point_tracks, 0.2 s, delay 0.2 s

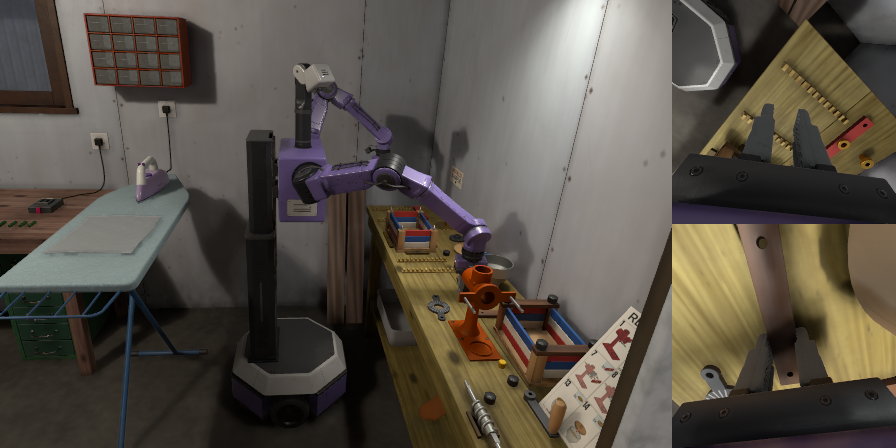R 429 221 1468, -4 93 37, 99 7 -8, 27. L 212 -205 2120, -4 93 37, 81 -19 55, 24. Base. Camera 760, 4 -93 -38
0: (470.6, 257.4, 1.423)
1: (457.8, 289.5, 1.470)
2: (472.4, 290.7, 1.466)
10: (381.6, 155.1, 2.075)
11: (383.1, 179.3, 2.132)
12: (376.0, 180.5, 2.108)
base: (0.000, 0.000, 0.000)

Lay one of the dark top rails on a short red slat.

0: (474.8, 230.2, 1.391)
1: (465.7, 264.1, 1.437)
2: (472.0, 264.5, 1.436)
10: (381.5, 155.0, 2.075)
11: (383.0, 179.2, 2.132)
12: (376.0, 180.4, 2.108)
